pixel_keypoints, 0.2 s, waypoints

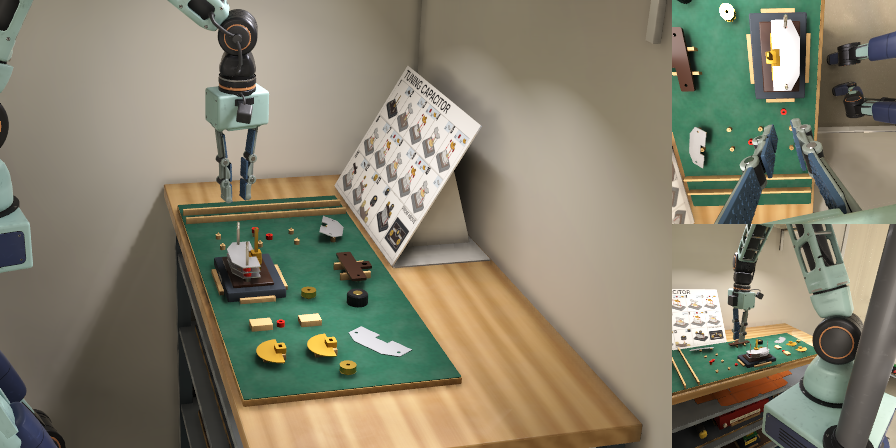R -176 -63 1973, -5 91 41, -88 16 -45, 23. Base. Camera 851, 3 -92 -38

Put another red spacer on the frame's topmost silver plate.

R400374511410467510388471510 B500500500
